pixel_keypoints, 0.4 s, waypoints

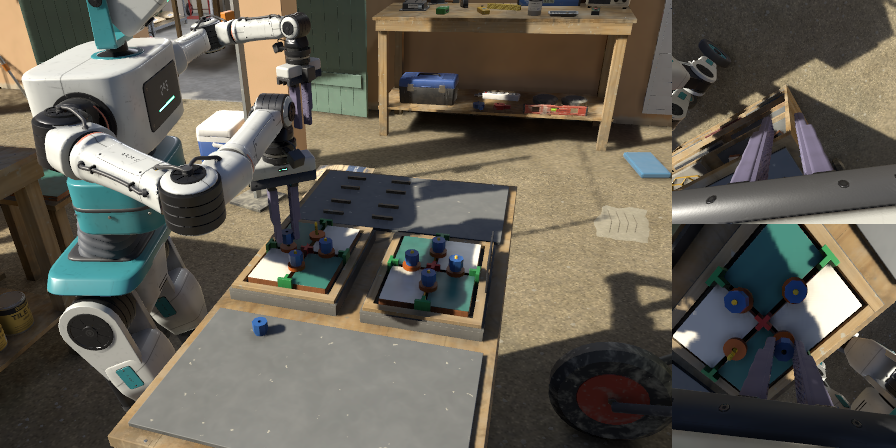R -100 20 1185, 5 87 49, -94 20 -27, 24. L -92 -284 1628, 5 88 48, 63 -40 66, 29. Camera 659, -4 -87 -48

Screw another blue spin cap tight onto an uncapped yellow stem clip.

R445433500464511497437514503 L463283500472343500460351500
